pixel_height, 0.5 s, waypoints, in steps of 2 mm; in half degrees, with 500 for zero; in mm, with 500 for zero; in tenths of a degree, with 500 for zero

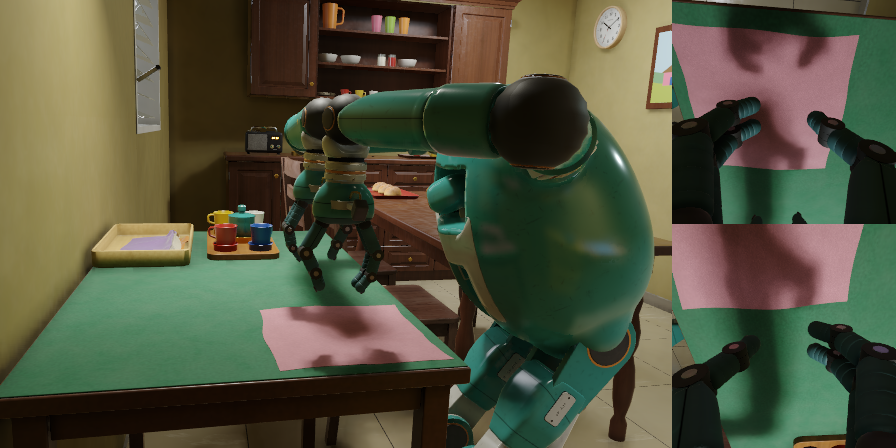R -29 221 969, -3 100 1, -97 -2 -24, 44, tips 0 -31 146, 12 30 146, -12 30 147. L 13 223 792, -2 100 -1, -97 -2 -24, 43, tips 0 31 146, 12 -30 147, -12 -30 147. Base. Camera 1105, 1 17 98, 100 -4 0

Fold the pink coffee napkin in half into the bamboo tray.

R333264434500500498499t500500500i500500500m500501500 L361297433500500499500t500501500i500500500m500500500
